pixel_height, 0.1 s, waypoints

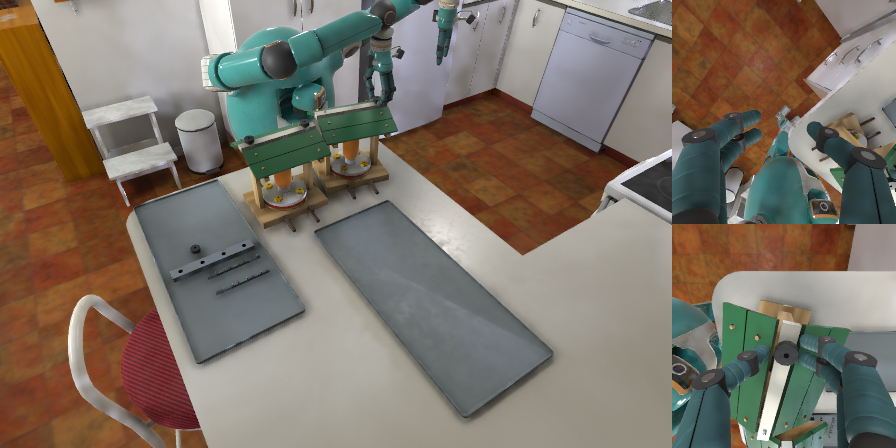R 122 612 1196, 0 100 0, 57 0 -82, 33, tips 0 -26 146, 12 25 146, -12 25 147. L 335 556 1366, 1 100 0, -29 0 -96, 50, tips 0 34 146, 12 -33 146, -12 -33 146. Base. Camera 874, 0 69 72, 100 0 0

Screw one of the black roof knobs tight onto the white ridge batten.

R376096263500501500482t500511500i500490501m500489500 L440055317500501500501t500500500i500500500m500500500 B500500500
